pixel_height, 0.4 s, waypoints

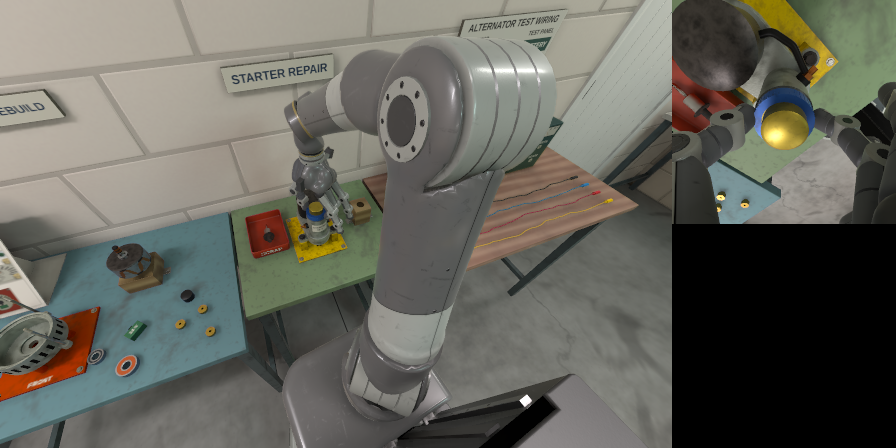R -58 551 521, 0 100 0, 87 0 -49, 51, tips 0 -38 175, 30 95 176, 0 36 178, -30 95 176. Camera 722, 0 76 64, 100 0 0

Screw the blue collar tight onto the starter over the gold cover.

R315208171500551501486t500529491i500501500m500457483r500500501
